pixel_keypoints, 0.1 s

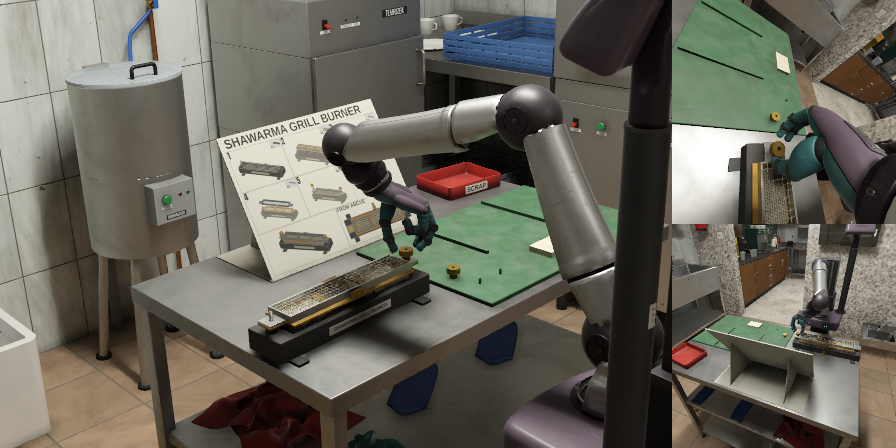R 129 37 1706, 4 93 36, 97 -13 21, 33, tips 15 23 124, 24 70 126, 7 71 125, -10 40 66, -21 40 59. Base. Camera 751, -5 -93 -36

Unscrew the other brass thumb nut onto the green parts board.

R567441501557535502580531501t501504500i500494500m500496500r500500500l500500500 B500500500
